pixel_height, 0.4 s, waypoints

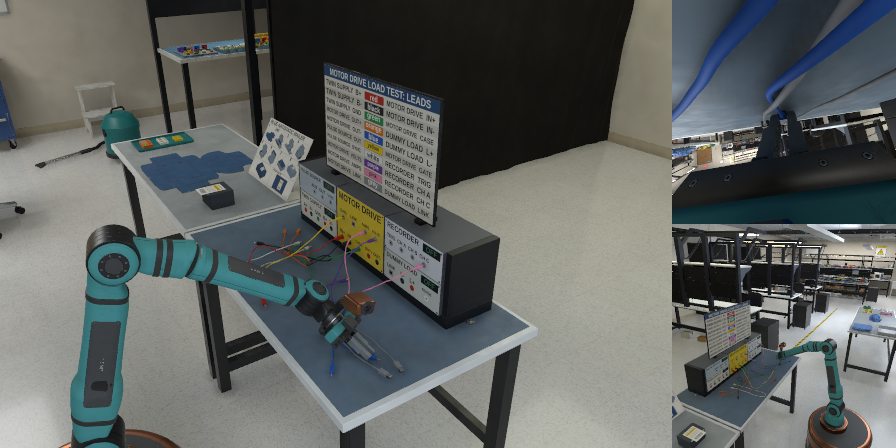R 70 1053 1258, 71 58 -40, 49 0 87, 11. Camera 1070, -1 46 89, 100 2 0

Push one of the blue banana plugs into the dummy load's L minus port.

R364307150500478500489
